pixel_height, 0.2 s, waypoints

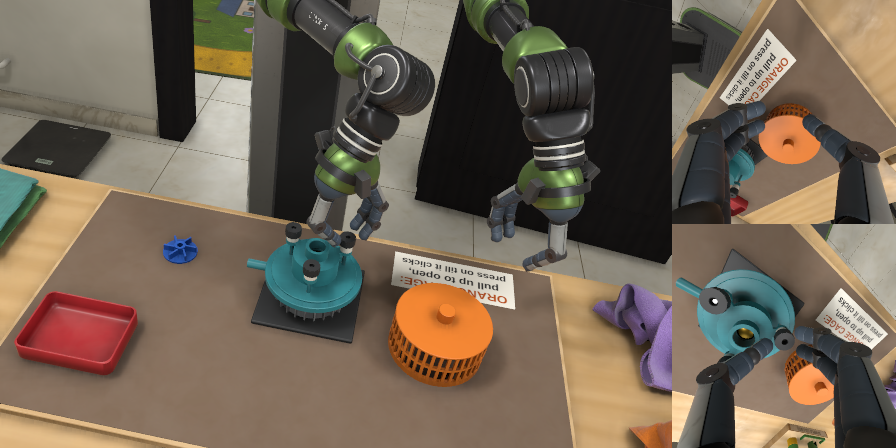R 88 601 682, 13 99 7, 85 -15 51, 24, tips 0 -21 145, 12 20 146, -12 21 147. L 322 570 650, -6 99 10, 48 12 -87, 41, tips 0 30 145, 12 -28 147, -12 -29 147. Base. Camera 740, 8 65 75, 99 -12 0

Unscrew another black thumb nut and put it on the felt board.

R346230140502568496502t500499500i500500500m500500500 L517245170500500500501t500500500i500499500m500500500 B500500500
